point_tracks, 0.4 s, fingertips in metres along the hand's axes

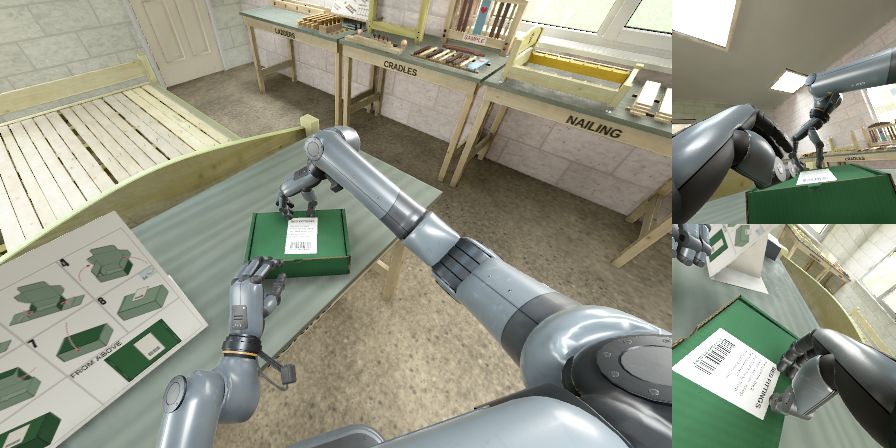R -96 -29 724, 0 67 75, -100 0 1, 32, tips 16 23 124, 26 71 125, 6 71 125, -15 71 121. L -118 98 564, 32 -39 87, 29 91 30, 14, tips 17 -32 124, 25 -62 125, 6 -62 125, -14 -62 121. Base. Head -15 48. Camera 1396, 0 -67 -74
0: (292.9, 175.4, 0.634)
1: (308.1, 211.8, 0.723)
2: (288.4, 211.8, 0.724)
3 thumb: (0.016, 0.023, 0.124)
4 index: (0.026, 0.071, 0.125)
5 middle: (0.006, 0.071, 0.125)
6 ring: (-0.015, 0.071, 0.121)
10: (240.8, 309.7, 0.460)
11: (279.8, 278.0, 0.569)
12: (273.9, 263.8, 0.559)
13 thumb: (0.017, -0.032, 0.124)
14 index: (0.025, -0.062, 0.125)
15 middle: (0.006, -0.062, 0.125)
16 ring: (-0.014, -0.062, 0.121)
base: (0.000, 0.000, 0.000)
head: (-0.260, 0.840)

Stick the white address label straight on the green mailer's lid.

0: (295.0, 187.0, 0.593)
1: (311.5, 224.3, 0.682)
2: (288.8, 224.1, 0.682)
3 thumb: (0.017, 0.020, 0.124)
4 index: (0.026, 0.073, 0.125)
5 middle: (0.006, 0.073, 0.124)
6 ring: (-0.015, 0.074, 0.121)
10: (241.0, 309.2, 0.461)
11: (279.9, 277.8, 0.570)
12: (274.1, 263.4, 0.559)
15 middle: (0.006, -0.061, 0.125)
16 ring: (-0.014, -0.061, 0.121)
